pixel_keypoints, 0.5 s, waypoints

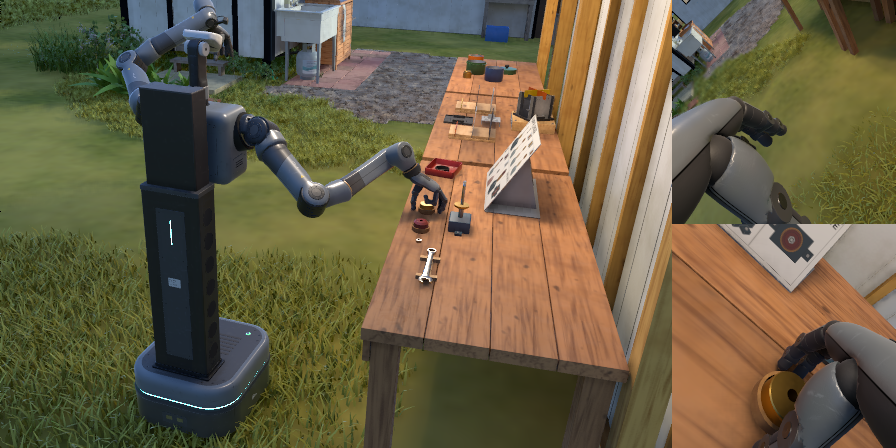R 316 -58 2252, -3 92 40, 99 8 -12, 73, tips 16 2 124, 28 91 125, 6 91 124, -13 40 66. L -463 -686 2637, -4 91 40, -31 37 -88, 96, tips 17 13 122, 29 -106 123, 6 -107 125, -18 -107 121. Base. Camera 1719, 4 -91 -41

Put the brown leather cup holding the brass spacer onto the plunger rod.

R592425500577472500601475500t500505500i500495500m500495500r500500500 L385203500
